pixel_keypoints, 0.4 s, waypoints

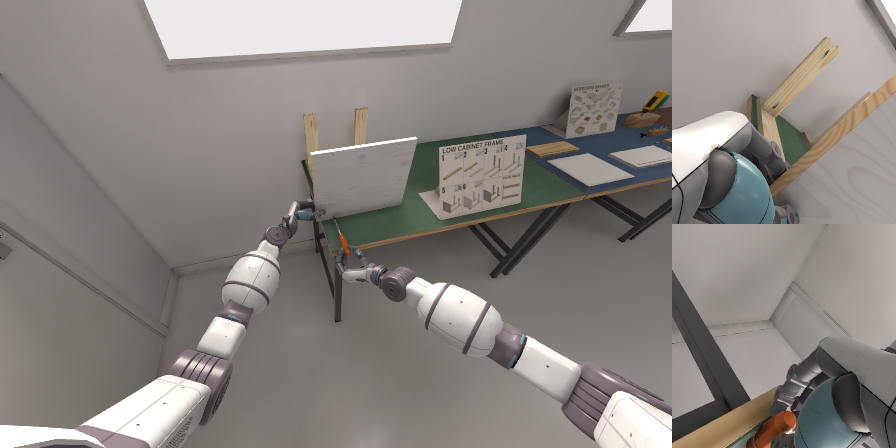R 42 104 900, -28 -67 69, -82 55 19, 12, tips 19 40 152, 35 74 154, 9 70 154. L -66 -60 998, 88 -13 45, 42 65 -63, 12, tips 22 -42 152, 33 -74 154, 9 -75 154. Base. Head 2 46. Camera 1536, 0 -70 -72

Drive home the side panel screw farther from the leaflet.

R522576504512536507509539501t506526491i497488496m499488494 L456481500485480503483475495t503476491i497517493m499516492 B500500500
